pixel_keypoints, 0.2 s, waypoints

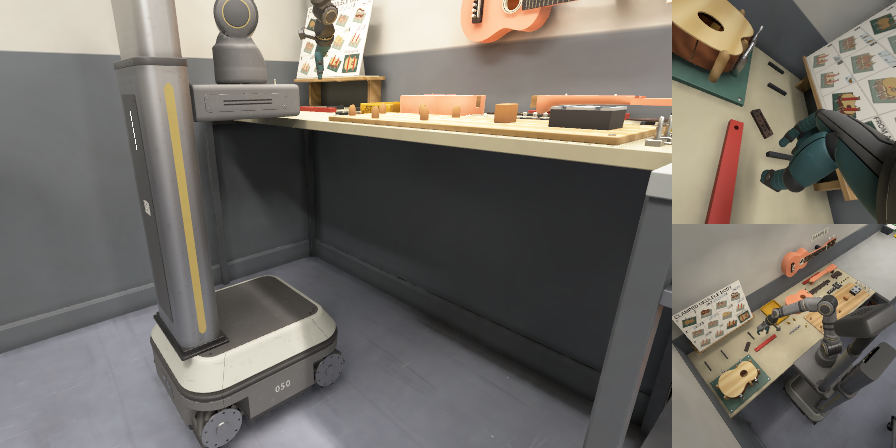R -57 -525 1398, 1 94 34, -11 -34 93, 24, tips 13 14 104, 13 64 106, 5 37 63. Base. Camera 877, -1 -95 -32

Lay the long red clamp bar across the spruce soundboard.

R509225475509282474511281482t500499500i500500500m500500500 B501499500
